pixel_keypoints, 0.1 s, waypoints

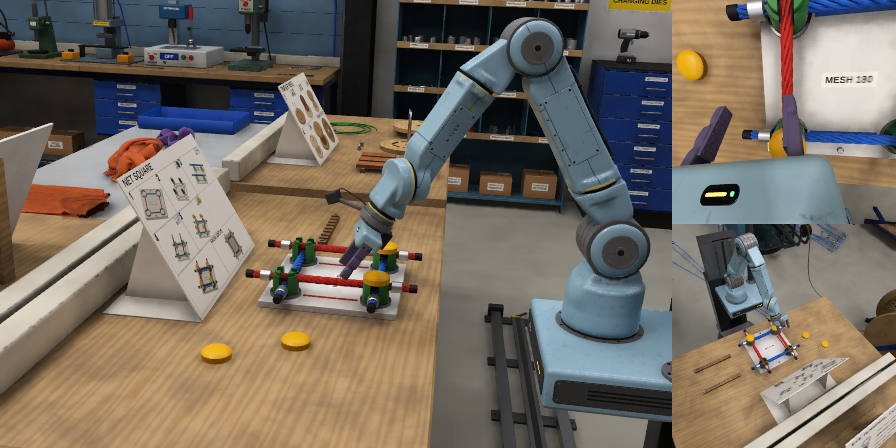R 19 69 1455, -58 78 25, -1 -31 95, 64. Camera 616, 4 -95 -31

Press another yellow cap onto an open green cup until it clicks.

R525516445487606441485579444
